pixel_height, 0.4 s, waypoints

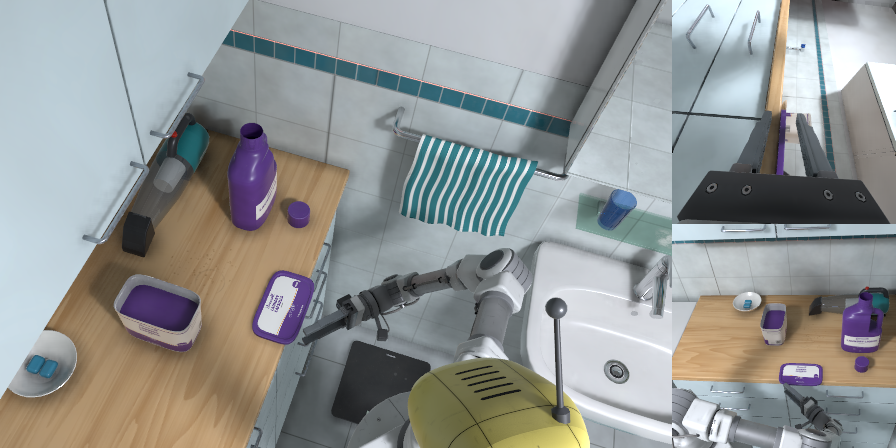R 49 1384 652, -86 0 -52, 0 -100 0, 36. Camera 1388, 7 82 57, 100 -8 0

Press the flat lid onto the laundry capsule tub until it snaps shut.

R302332004500500500500
